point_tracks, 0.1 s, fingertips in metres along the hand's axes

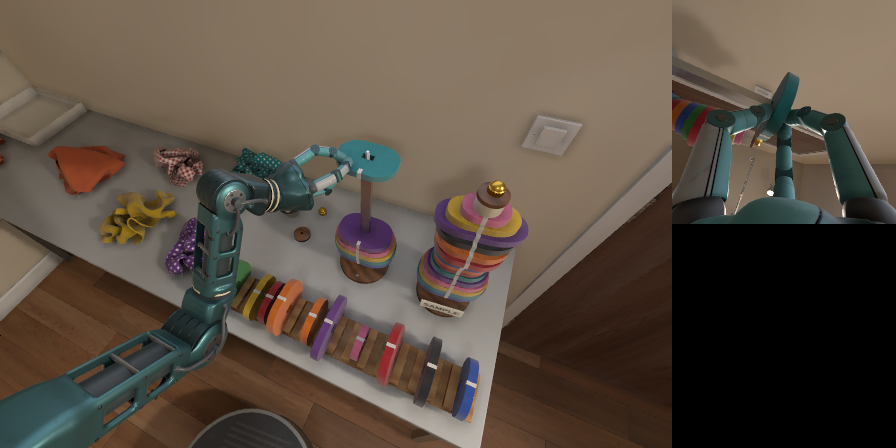R 15 -121 641, 83 -48 29, -1 -53 -85, 9, tips 0 -23 152, 7 4 148, -7 4 152. Base. Camera 1692, -6 -57 -82
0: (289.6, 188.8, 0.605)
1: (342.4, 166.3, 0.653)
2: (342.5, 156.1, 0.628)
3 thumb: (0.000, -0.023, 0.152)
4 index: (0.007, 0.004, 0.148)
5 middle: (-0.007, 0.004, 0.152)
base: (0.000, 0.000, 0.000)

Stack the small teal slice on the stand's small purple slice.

0: (290.8, 193.0, 0.615)
1: (342.7, 169.1, 0.659)
2: (342.8, 162.2, 0.642)
3 thumb: (-0.001, -0.007, 0.145)
4 index: (0.004, 0.002, 0.146)
5 middle: (0.009, -0.011, 0.138)
